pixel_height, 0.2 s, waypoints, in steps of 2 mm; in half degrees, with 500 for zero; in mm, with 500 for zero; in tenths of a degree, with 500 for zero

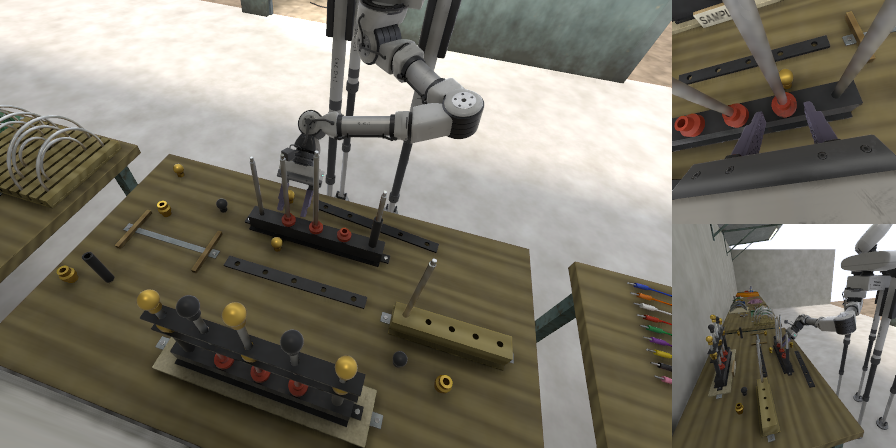R -81 665 577, -22 70 -68, -95 -1 30, 55. Base. Camera 1556, 4 78 62, 100 -5 0

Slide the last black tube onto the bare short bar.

R291198451500497500487 B500500500
